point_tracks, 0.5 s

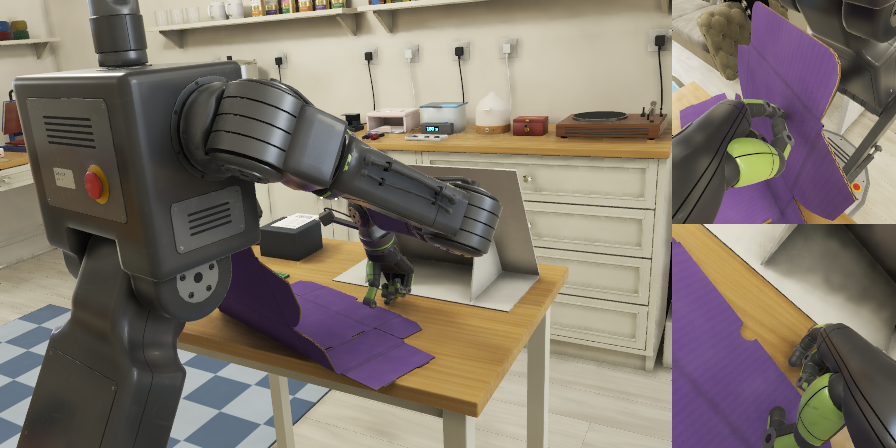R 85 164 1248, -9 100 4, 52 2 85, 30, tips 16 16 107, 16 78 108, 6 44 74, -10 40 66, -22 39 60. L -220 39 1186, -36 93 3, -50 -21 84, 0, tips 33 -78 95, 28 -109 122, 5 -40 64, -10 -38 59, -22 -38 54. Base. Camera 1335, -8 -95 -29
0: (384.3, 246.2, 1.244)
1: (372.8, 308.8, 1.227)
2: (384.6, 306.3, 1.269)
3: (0.016, 0.016, 0.107)
4: (0.016, 0.078, 0.108)
5: (0.006, 0.044, 0.074)
6: (-0.010, 0.040, 0.066)
7: (-0.022, 0.039, 0.060)
10: (238.6, 183.2, 1.183)
11: (214.0, 242.7, 1.195)
12: (217.7, 245.3, 1.178)
13: (0.033, -0.078, 0.095)
14: (0.028, -0.109, 0.122)
15: (0.005, -0.040, 0.064)
16: (-0.010, -0.038, 0.059)
17: (-0.022, -0.038, 0.054)
base: (0.000, 0.000, 0.000)

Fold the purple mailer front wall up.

0: (384.4, 246.7, 1.244)
1: (372.8, 309.3, 1.227)
2: (384.6, 306.8, 1.269)
6: (-0.010, 0.040, 0.067)
10: (230.3, 200.0, 1.178)
11: (205.7, 259.6, 1.189)
12: (209.3, 262.5, 1.173)
17: (-0.022, -0.037, 0.054)
